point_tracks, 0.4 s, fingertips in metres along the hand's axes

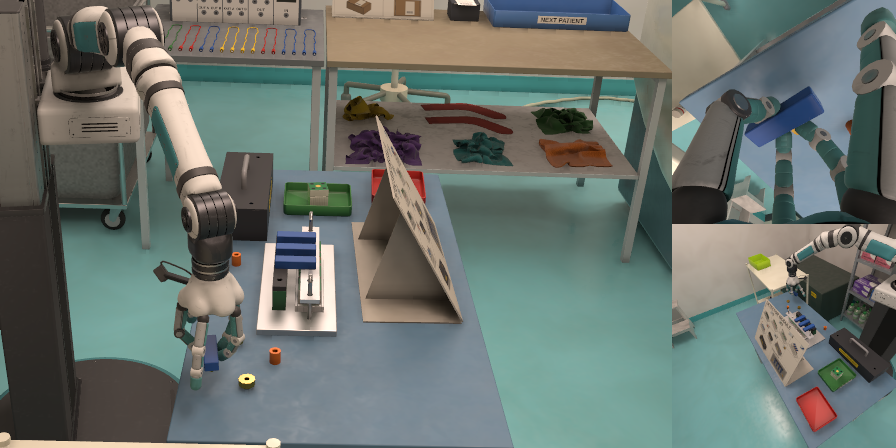R -207 209 1581, -5 89 46, 99 -3 16, 23, tips 0 -20 147, 96 -31 142, 11 15 146, -11 15 146, -89 -29 146. Base. Camera 1802, 4 -89 -45
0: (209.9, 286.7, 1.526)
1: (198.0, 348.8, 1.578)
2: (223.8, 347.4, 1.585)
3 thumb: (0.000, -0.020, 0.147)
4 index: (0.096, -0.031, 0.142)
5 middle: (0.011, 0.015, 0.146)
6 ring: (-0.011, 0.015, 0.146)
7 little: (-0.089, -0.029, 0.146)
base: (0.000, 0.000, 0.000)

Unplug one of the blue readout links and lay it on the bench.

0: (207.3, 314.8, 1.542)
1: (200.5, 374.9, 1.596)
2: (217.1, 375.2, 1.597)
3 thumb: (0.000, -0.011, 0.142)
5 middle: (0.013, 0.009, 0.144)
6 ring: (-0.013, 0.009, 0.144)
7 little: (-0.089, -0.029, 0.145)
